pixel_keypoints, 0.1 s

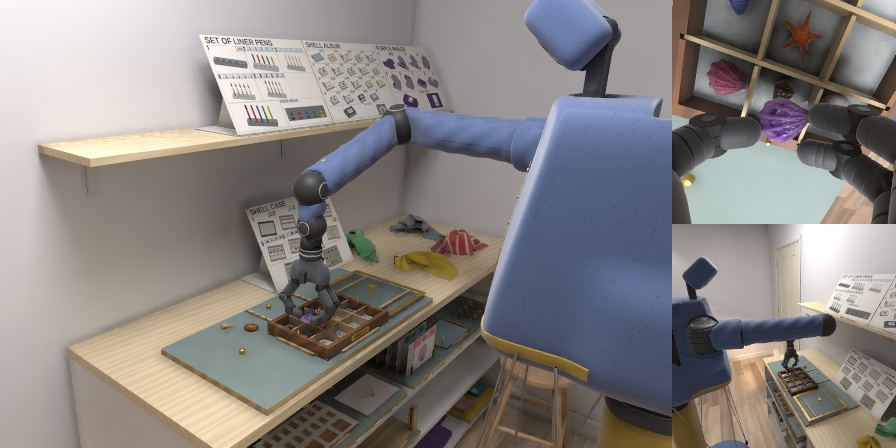R -75 255 1452, -5 95 30, 92 16 -35, 31, tips 0 -29 159, 15 28 161, -15 21 159. Base. Camera 772, 3 -95 -30

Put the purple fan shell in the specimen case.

R493580507486637509496644505t500504498i500493497m500500500 B500500500
